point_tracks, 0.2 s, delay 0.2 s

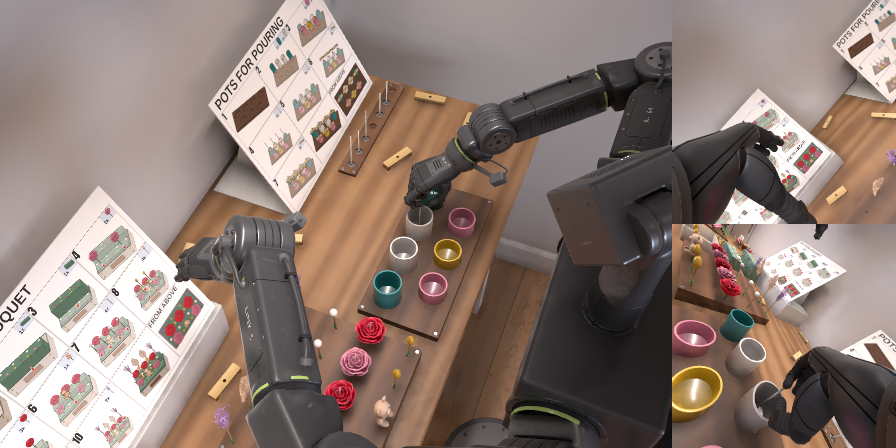R 165 -33 1384, -11 62 78, -96 15 -25, 4, tips 14 26 90, 16 50 87, 5 36 63, -8 34 55, -18 33 50. L -156 80 1017, 4 59 81, 83 43 -36, 81, tips 13 10 103, 18 -89 104, 3 -90 105, -11 -90 102, -24 -88 86. Base. Camera 1993, -4 -59 -81
0: (435.7, 162.1, 1.291)
1: (428.2, 204.5, 1.387)
2: (416.3, 206.3, 1.381)
3: (0.014, 0.026, 0.090)
4: (0.016, 0.050, 0.087)
5: (0.005, 0.036, 0.063)
6: (-0.008, 0.034, 0.055)
7: (-0.018, 0.033, 0.050)
10: (207.5, 229.9, 0.921)
11: (251.6, 297.2, 0.999)
12: (195.4, 264.0, 1.035)
13: (0.013, 0.010, 0.103)
14: (0.018, -0.089, 0.104)
15: (0.003, -0.090, 0.105)
16: (-0.011, -0.090, 0.102)
17: (-0.024, -0.088, 0.086)
base: (0.000, 0.000, 0.000)

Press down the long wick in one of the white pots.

0: (438.6, 152.4, 1.274)
1: (432.9, 195.7, 1.372)
2: (418.1, 198.1, 1.365)
3: (0.014, 0.025, 0.090)
4: (0.013, 0.061, 0.097)
5: (0.005, 0.036, 0.062)
10: (206.9, 228.4, 0.923)
11: (250.9, 295.8, 1.001)
12: (194.9, 262.8, 1.037)
